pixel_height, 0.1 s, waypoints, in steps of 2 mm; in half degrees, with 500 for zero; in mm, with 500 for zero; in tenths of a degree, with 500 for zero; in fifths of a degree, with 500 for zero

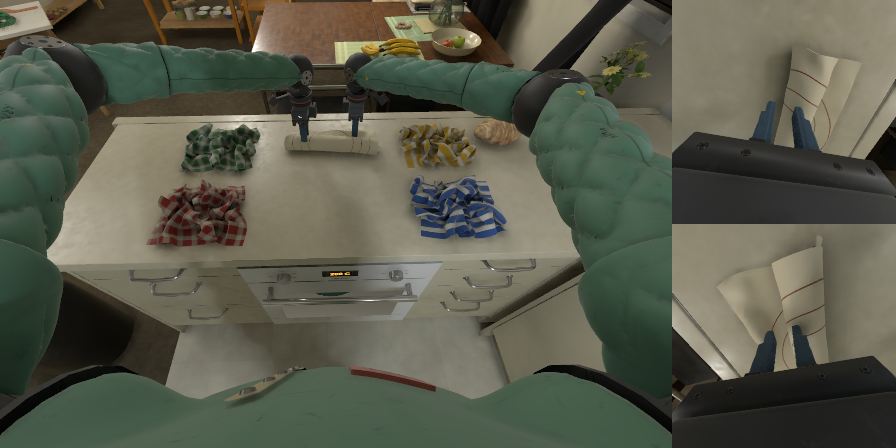R 68 611 828, 0 100 0, -9 1 -100, 24. L -105 592 775, 0 100 0, 8 0 100, 24. Base. Head 0 55. Camera 1582, 0 82 57, 100 0 0

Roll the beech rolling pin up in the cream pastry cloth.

R354130484500500500501 L306137489501499501500 B500500501 E499499
